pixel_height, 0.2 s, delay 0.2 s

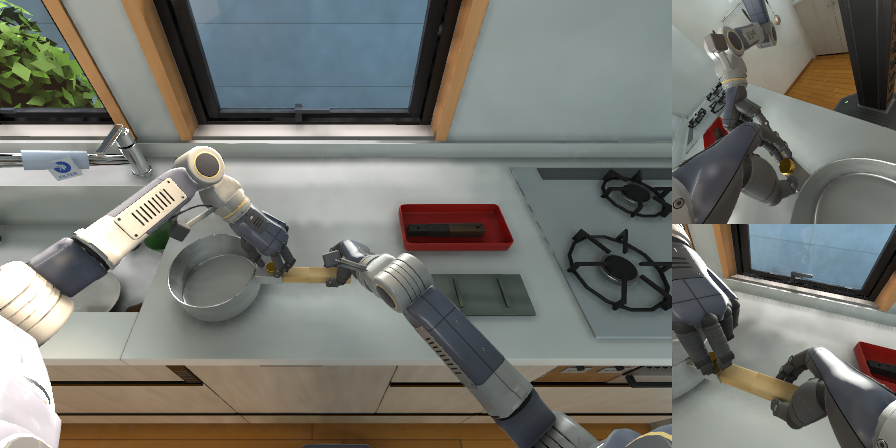R -10 609 367, -48 88 2, 3 -1 100, 23, tips 15 28 124, 24 66 125, 7 66 125, -10 43 56, -22 42 51. L -137 581 369, -1 100 -1, -91 0 41, 27, tips 15 -26 124, 24 -67 125, 5 -68 125, -10 -43 56, -22 -41 51. Base. Camera 671, 0 77 64, 100 0 0

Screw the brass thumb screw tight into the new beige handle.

R330273062500500500485t502521493i500491497m499490496r500500500l500500500 L268266089500404500501t500500500i500499500m501500500r500503505l500501503 B500500500
